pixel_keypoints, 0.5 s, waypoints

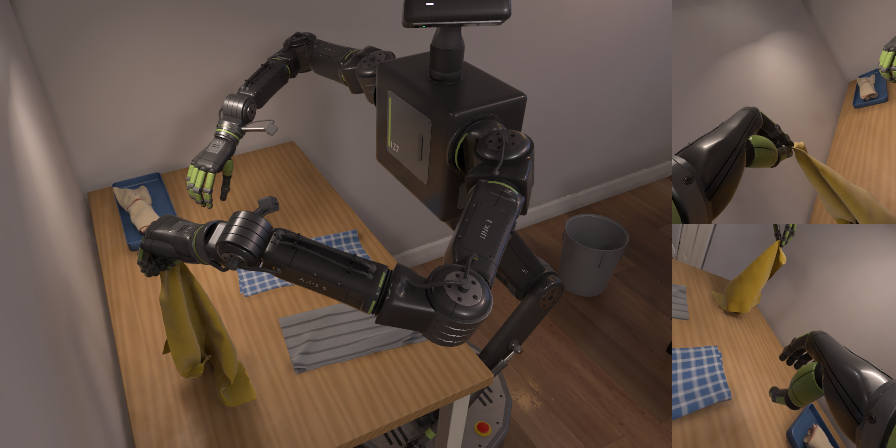R -280 -58 1289, -11 92 37, -42 29 -86, 44, tips 15 18 124, 21 77 126, 4 77 126, -12 76 122, -28 78 109. L -277 61 910, -40 57 72, 79 61 -5, 0, tips 14 -43 125, 22 -53 126, 4 -47 124, -13 -48 121, -28 -49 109. Base. Camera 1672, -4 -80 -60

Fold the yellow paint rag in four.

R381385506388453504373464510t500500500i500500500m500500500r500500500l500500500 L344505568338569563328558564t502482493i498513495m500503498r500500500l500500500 B500500500
